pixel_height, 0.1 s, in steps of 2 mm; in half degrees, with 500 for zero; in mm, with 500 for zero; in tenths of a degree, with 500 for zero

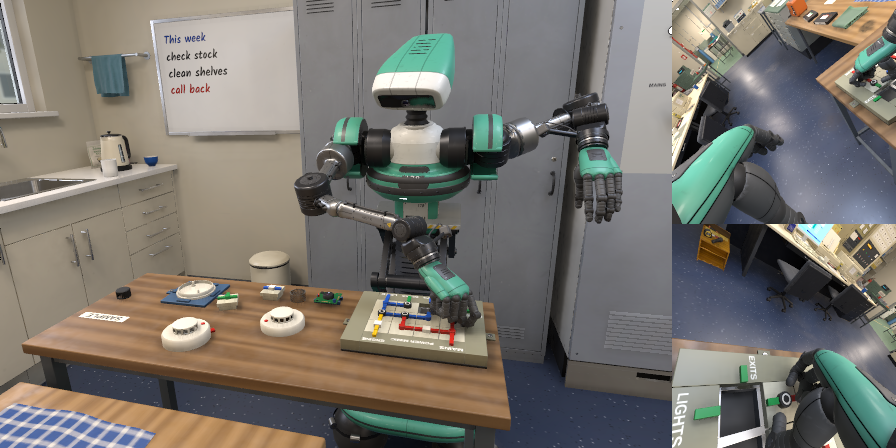R 231 463 818, 2 100 -2, 63 -3 -78, 22, tips 17 21 106, 17 71 108, 6 44 70, -10 40 61, -22 40 55. L 545 252 929, 1 100 0, 27 0 96, 96, tips 15 12 123, 21 -106 124, 4 -106 125, -13 -107 122, -28 -104 102. Base. Camera 1287, -1 28 96, 100 3 0

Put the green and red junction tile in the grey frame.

R451324412500500500498t500503499i500498500m500500504r500500504l501499504 L584209517 B500500500
